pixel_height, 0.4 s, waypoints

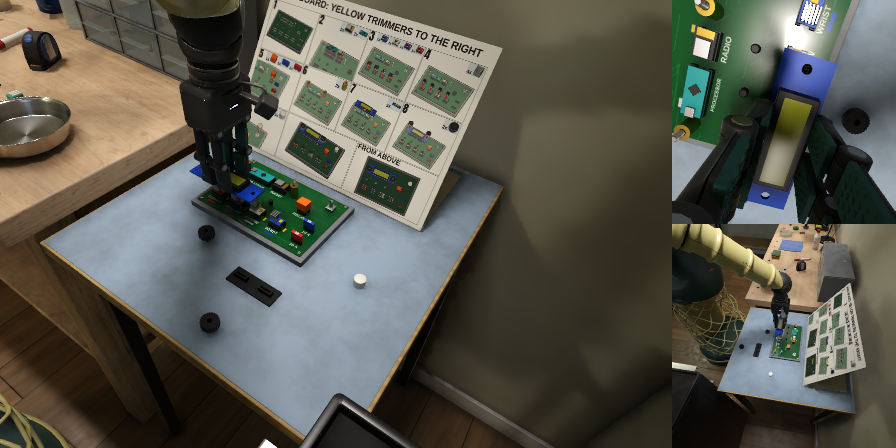R -134 410 525, 0 100 -1, -53 0 -85, 27. Base. Camera 494, 6 70 72, 100 -9 0

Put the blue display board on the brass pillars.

R267152081501503499489 B500500500
